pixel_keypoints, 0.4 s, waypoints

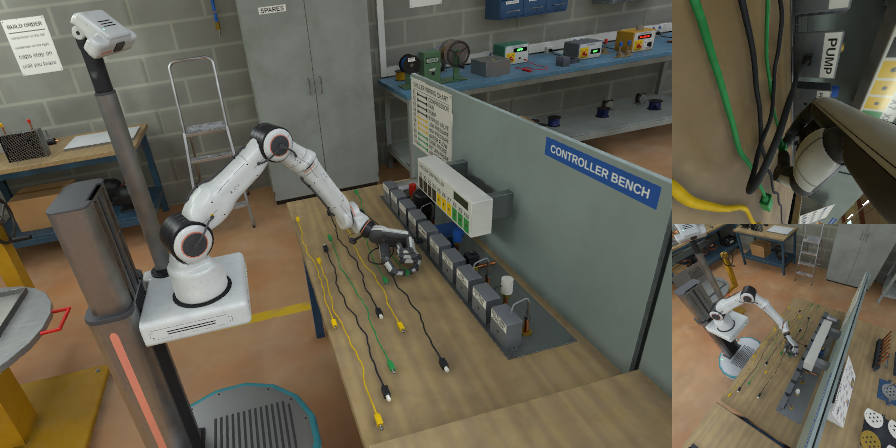R 243 172 1549, 30 87 -38, 95 -24 21, 0, tips 24 52 154, 26 81 156, 9 62 92, -14 58 83, -30 58 75. Base. Camera 912, -11 -88 -47

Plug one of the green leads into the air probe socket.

R558524497568573496573570496t504518491i503481490m500503497r500502497l500502498 B500500500
